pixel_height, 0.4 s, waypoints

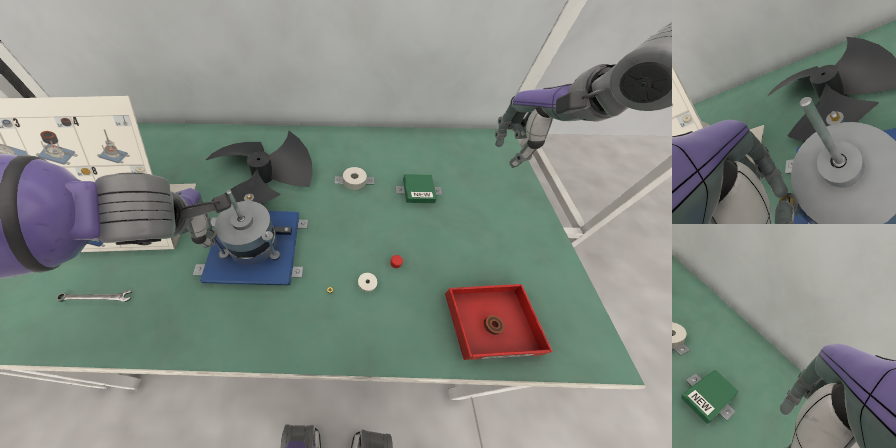R 304 336 394, 0 100 0, -15 0 99, 22, tips 15 21 124, 15 73 126, 7 43 74, -10 40 66. L -236 446 288, 6 100 -2, 42 -5 -91, 0, tips 18 -34 106, 19 -55 108, 7 -44 67, -10 -41 59. Base. Head 4 55. Camera 538, 0 82 57, 100 0 0

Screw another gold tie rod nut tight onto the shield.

R508148202t500500500i500499500m500501499r500500500 L210233090499585500501t500494497i501505498m500500496r500499498 B500500500
